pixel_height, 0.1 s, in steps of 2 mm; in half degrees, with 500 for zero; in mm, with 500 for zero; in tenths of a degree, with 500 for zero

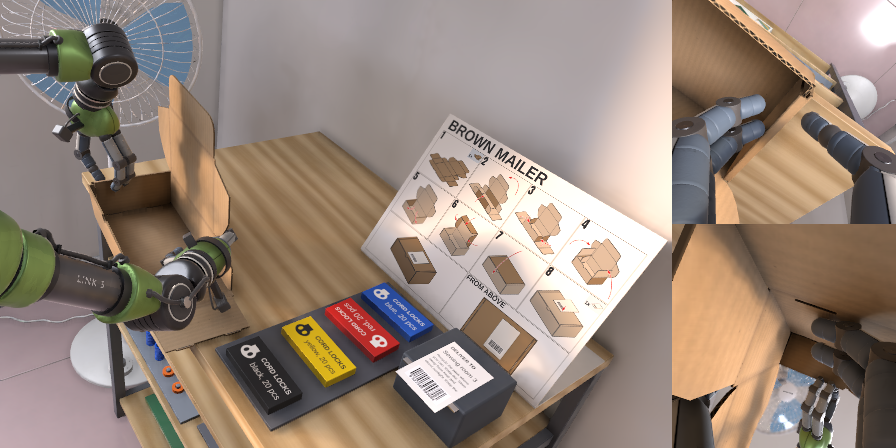R -139 616 787, -20 48 85, -79 44 -43, 45, tips 0 -32 146, 12 31 147, -12 30 147. L -324 577 909, 19 98 -7, -88 21 43, 30, tips 0 23 144, 12 -24 147, -12 -23 146. Base. Camera 1433, 9 56 83, 99 -15 0

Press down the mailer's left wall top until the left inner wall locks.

R196253404499500497506t500503499i500516502m500500500 L104176431496480494509t500505501i500496500m500495501 B500500500
